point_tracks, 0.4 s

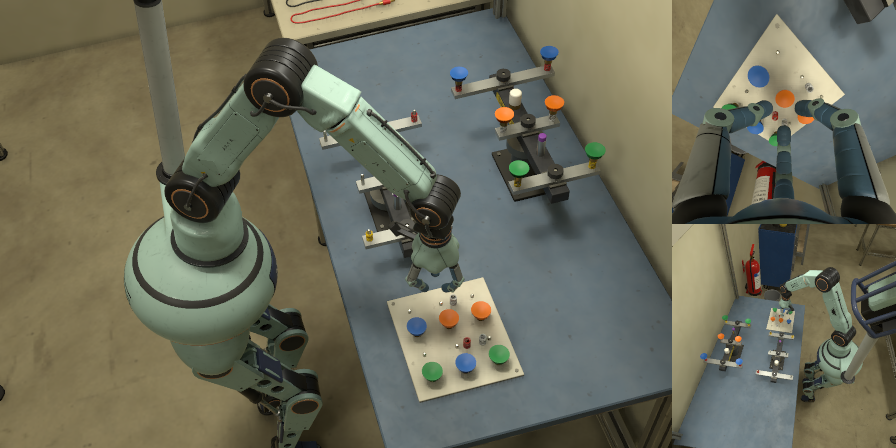R 198 114 1738, 9 61 79, 89 -40 21, 30, tips 0 -23 146, 20 11 147, -20 11 146. Base. Camera 1597, -9 -62 -78
0: (434.3, 244.7, 1.644)
1: (423.3, 285.4, 1.733)
2: (445.2, 275.0, 1.744)
3: (0.000, -0.023, 0.146)
4: (0.020, 0.011, 0.147)
5: (-0.020, 0.011, 0.146)
base: (0.000, 0.000, 0.000)

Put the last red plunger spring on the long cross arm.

0: (465.2, 285.1, 1.639)
1: (451.7, 321.7, 1.732)
2: (476.4, 316.7, 1.733)
4: (0.020, 0.012, 0.147)
5: (-0.020, 0.012, 0.146)
